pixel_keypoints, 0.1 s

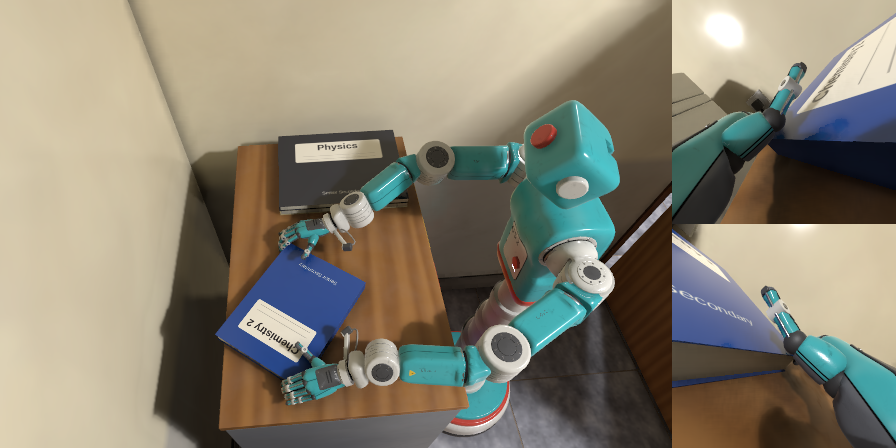R -88 61 979, -47 74 48, -86 -26 -44, 14, tips 70 41 41, 13 66 82, 3 65 83, -8 65 80, -20 72 66. L -66 289 813, -56 44 70, 78 1 62, 11, tips 70 -41 41, 13 -63 82, 3 -62 83, -8 -62 80, -20 -72 66. Camera 824, 0 -59 -81

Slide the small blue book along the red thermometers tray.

R492472500476537500465534504t499500500i501498501m500500500r500500500l500500500 L501707504470727502458731506t501500500i501501500m500500500r500500500l500500500
